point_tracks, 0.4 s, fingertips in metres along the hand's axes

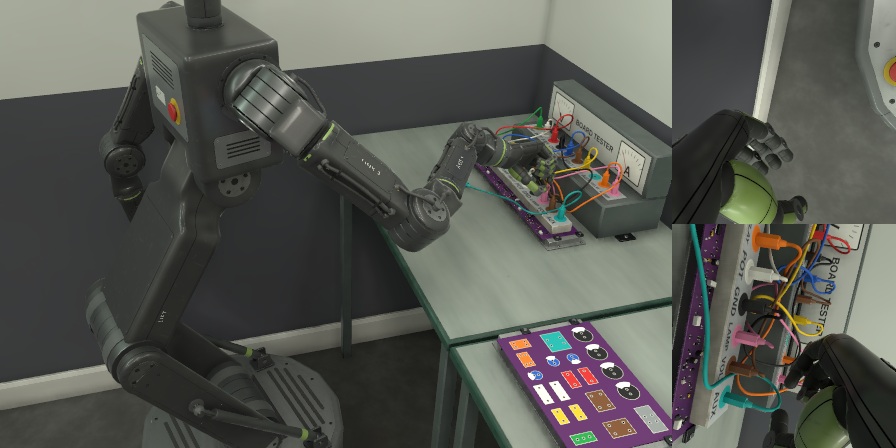R 459 -77 1480, 72 68 -8, 55 -50 67, 12, tips 18 28 107, 17 66 108, 6 43 75, -10 41 66, -21 39 59. L -534 253 1846, -43 89 -15, -6 -20 -98, 36, tips 15 -21 124, 21 -72 126, 4 -73 125, -12 -73 122, -27 -75 109. Base. Camera 1668, -1 -83 -55
0: (508.5, 148.6, 1.490)
1: (547.8, 190.2, 1.469)
2: (553.0, 183.1, 1.490)
3 thumb: (0.018, 0.028, 0.107)
4 index: (0.017, 0.066, 0.108)
5 middle: (0.006, 0.043, 0.075)
6 ring: (-0.010, 0.041, 0.066)
7 little: (-0.021, 0.039, 0.059)
10: (155.2, 277.6, 1.865)
11: (130.5, 317.7, 1.819)
12: (137.7, 319.0, 1.874)
13 thumb: (0.015, -0.021, 0.124)
14 index: (0.021, -0.072, 0.126)
15 middle: (0.004, -0.073, 0.125)
16 ring: (-0.012, -0.073, 0.122)
17 little: (-0.027, -0.075, 0.109)
base: (0.000, 0.000, 0.000)

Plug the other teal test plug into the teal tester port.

0: (500.9, 134.0, 1.466)
1: (532.8, 181.6, 1.468)
2: (535.9, 175.4, 1.492)
3 thumb: (0.017, 0.027, 0.106)
5 middle: (0.006, 0.044, 0.074)
10: (155.3, 277.6, 1.865)
11: (130.5, 317.7, 1.819)
12: (137.8, 319.0, 1.874)
13 thumb: (0.015, -0.021, 0.125)
17 little: (-0.027, -0.076, 0.110)
base: (0.000, 0.000, -0.001)
